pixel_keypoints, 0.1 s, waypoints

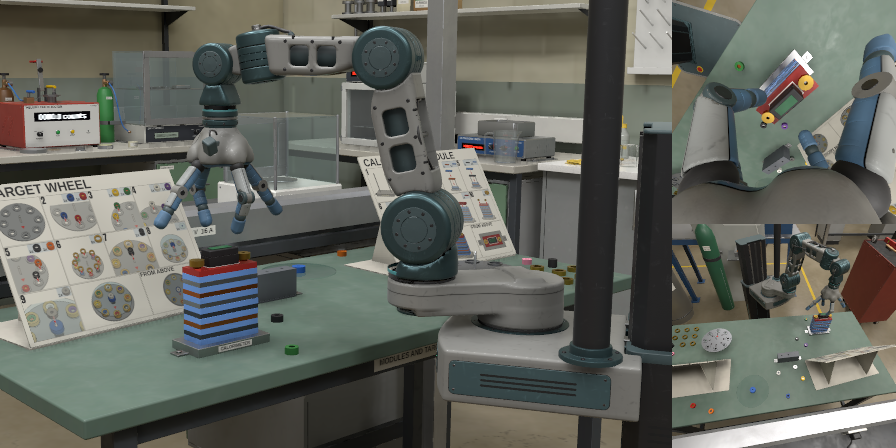R -194 -6 1635, -1 99 16, -67 -13 73, 69, tips 0 -43 157, 118 0 144, 0 44 157, -117 0 144. Base. Camera 1342, 1 -99 -16

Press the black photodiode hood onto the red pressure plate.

R384345495402456494370448496t500499500i506500495m500501500r493500494 B500500500
